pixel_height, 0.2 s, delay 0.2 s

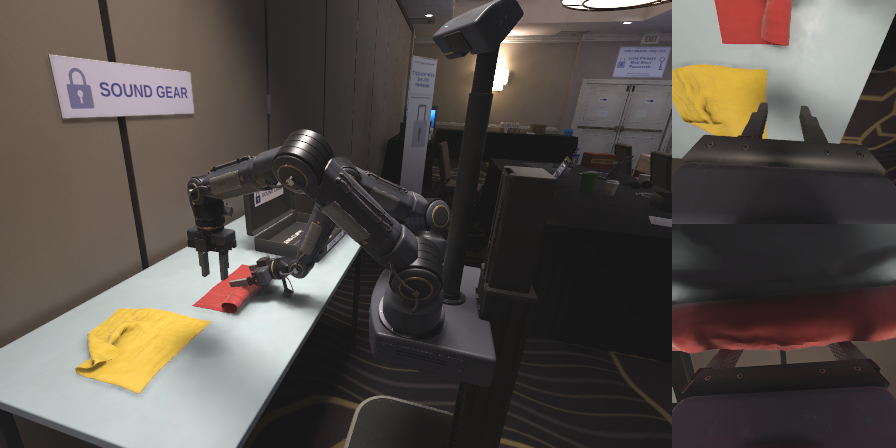R -291 568 1051, -90 35 28, -30 0 -95, 110. L -299 433 810, 0 100 0, 96 0 -29, 45. Base. Camera 615, 1 33 94, 100 -4 0

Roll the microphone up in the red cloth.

R254275052501500500500
